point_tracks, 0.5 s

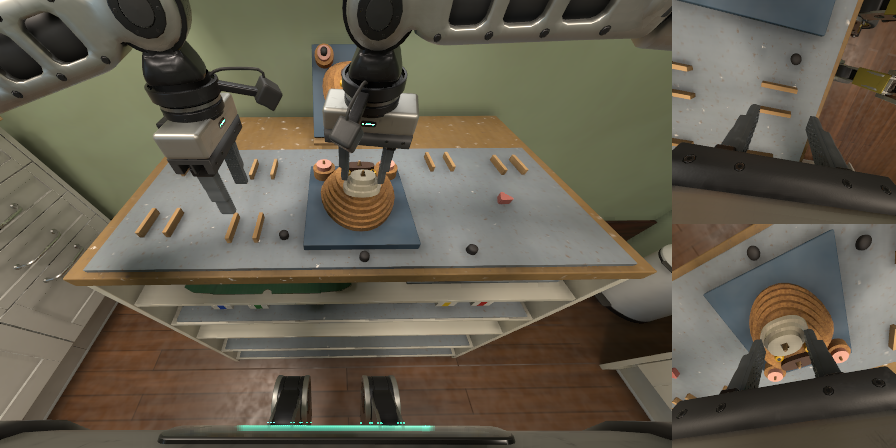R 45 -84 369, 2 52 86, -99 -12 10, 49. L -159 -52 348, 0 64 77, -1 77 -64, 58. Base. Head 0 50. Camera 352, 0 -64 -77
0: (370.3, 100.2, 0.266)
1: (383.4, 174.2, 0.365)
2: (341.6, 170.0, 0.372)
10: (195.4, 110.2, 0.256)
11: (224.3, 207.7, 0.323)
12: (239.5, 174.0, 0.373)
base: (0.000, 0.000, 0.000)
head: (0.001, 0.872)

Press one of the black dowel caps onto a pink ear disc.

0: (439.6, 91.3, 0.240)
1: (429.9, 179.9, 0.331)
2: (396.7, 170.1, 0.346)
10: (239.8, 126.4, 0.256)
11: (253.6, 212.0, 0.333)
12: (271.1, 190.4, 0.364)
